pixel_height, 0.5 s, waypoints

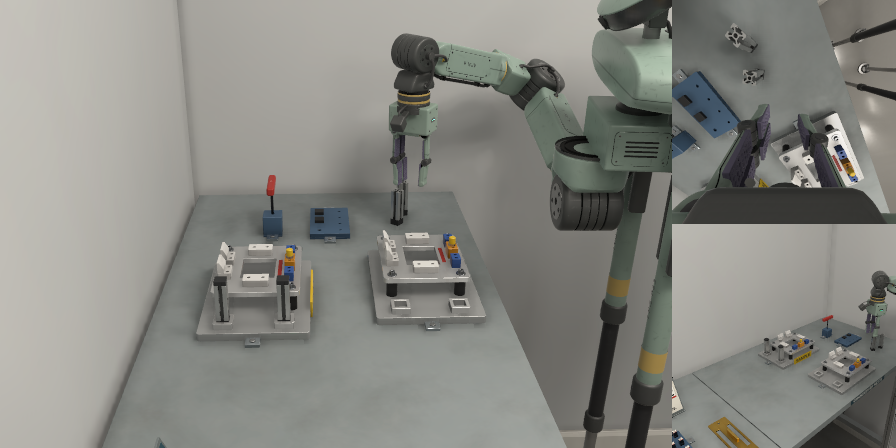R 149 531 1448, 0 100 -1, 88 -1 -48, 36. Base. Camera 669, 0 40 92, 100 1 0

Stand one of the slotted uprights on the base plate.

R397175111501521501500 B500500500
